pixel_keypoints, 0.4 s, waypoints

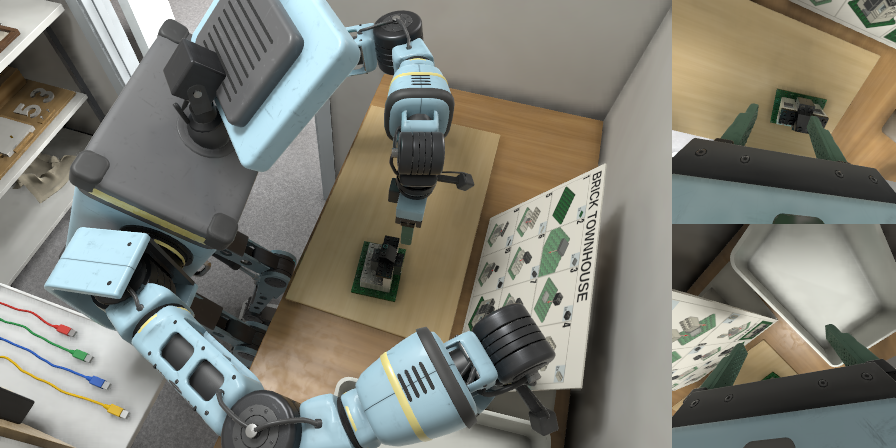R 210 248 745, 3 54 84, -71 61 -36, 110. L 146 -3 975, 5 53 85, -26 82 -50, 70. Base. Camera 986, -4 -53 -85

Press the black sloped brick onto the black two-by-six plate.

R656710500662699500611793501 L599408501587493502595439501 B500500500
